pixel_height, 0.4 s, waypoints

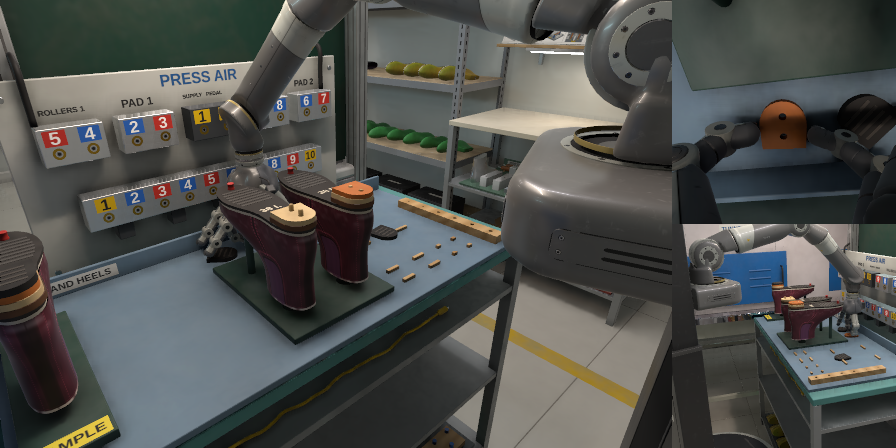R -187 448 896, 2 100 -1, -86 1 -51, 50, tips 0 -38 160, 30 124 158, 0 35 163, -30 124 157. Base. Camera 479, -1 42 91, 100 2 0

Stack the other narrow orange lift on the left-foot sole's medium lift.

R259237027500501500502t500498501i500501499m500501500r500500500 B500500500
